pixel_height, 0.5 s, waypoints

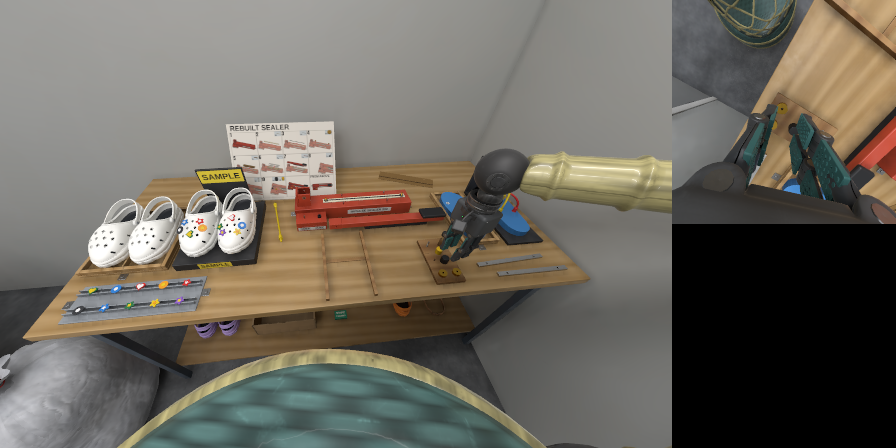R 317 466 374, 1 100 0, -36 1 93, 28. Base. Camera 609, 0 71 71, 100 0 0

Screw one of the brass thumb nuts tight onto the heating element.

R445264065500500500500 B500500500
